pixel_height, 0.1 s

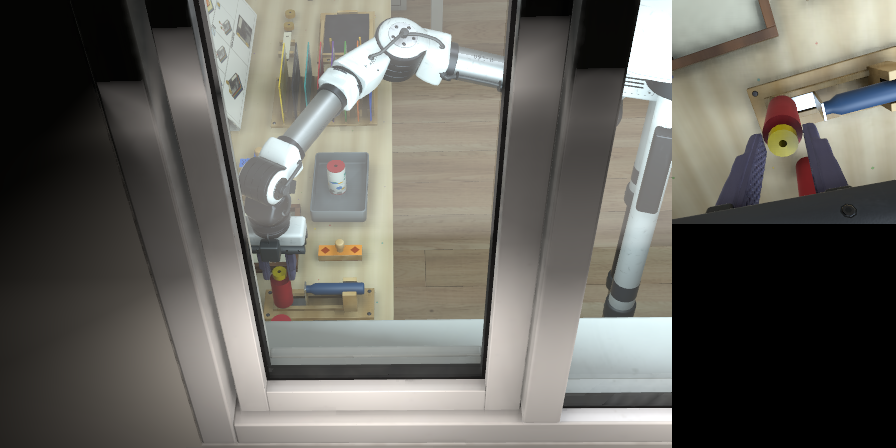R -179 1333 1140, 1 100 0, 100 -1 -8, 34. Base. Camera 1433, -4 73 68, 100 6 0

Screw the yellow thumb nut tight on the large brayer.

R278270100499444500500 B500500500
